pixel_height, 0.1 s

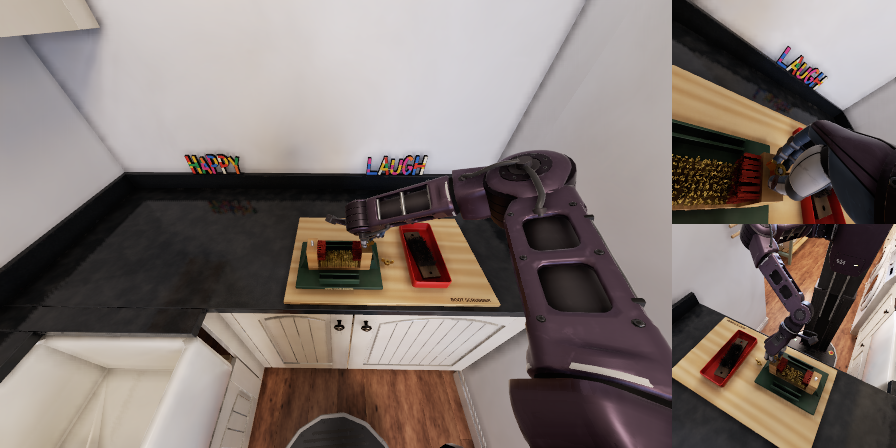R 89 490 431, 0 100 0, 49 0 87, 11, tips 12 25 105, 20 48 106, 5 50 105, -9 35 47, -18 35 43. Camera 622, 0 70 72, 100 0 0

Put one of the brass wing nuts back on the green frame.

R366239135500500500506t500496500i500504500m500504500r500499500l500500500
